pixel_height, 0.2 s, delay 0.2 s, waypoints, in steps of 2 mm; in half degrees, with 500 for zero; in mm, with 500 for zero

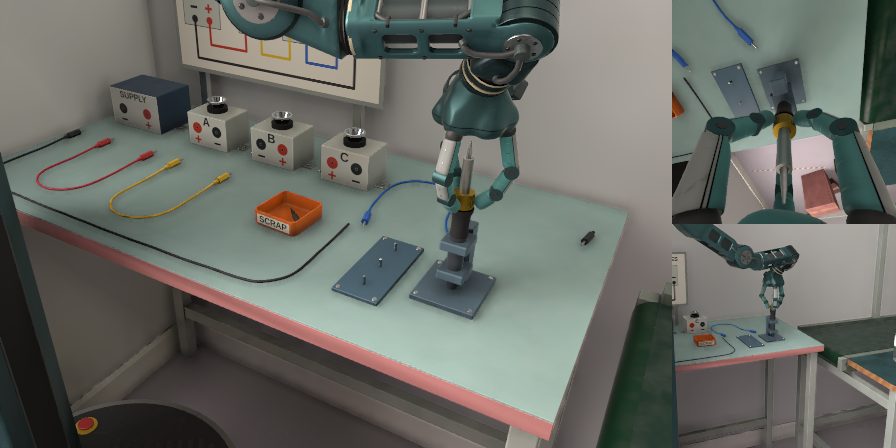R 169 365 700, 0 100 0, 27 0 -96, 27, tips 0 -22 152, 19 11 152, -19 11 152. Camera 1320, 1 51 86, 100 -2 0

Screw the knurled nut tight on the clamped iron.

R464194477500500500495t500503500i497498500m503499500
